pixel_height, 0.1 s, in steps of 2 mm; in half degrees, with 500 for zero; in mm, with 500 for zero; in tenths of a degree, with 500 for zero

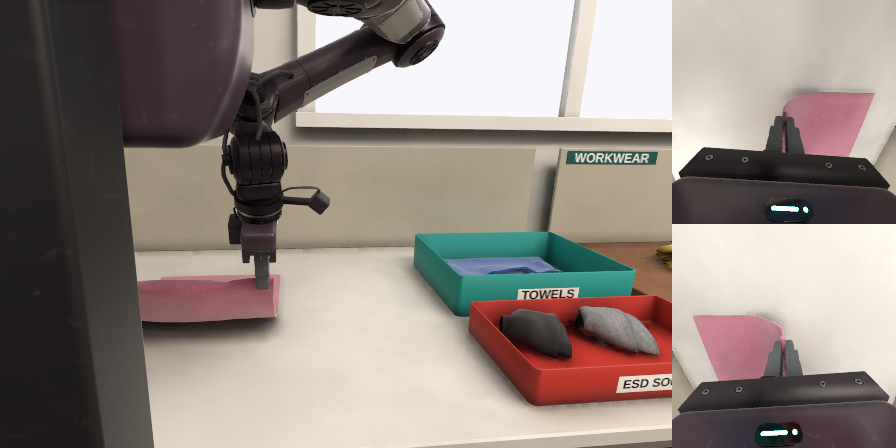R -112 259 642, -4 96 29, 11 30 -95, 4. L -348 259 614, -3 95 30, -11 -30 95, 4. Base. Camera 1210, 0 25 97, 100 -2 0

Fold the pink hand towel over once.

R261284472496500499496 L103288472496500499496
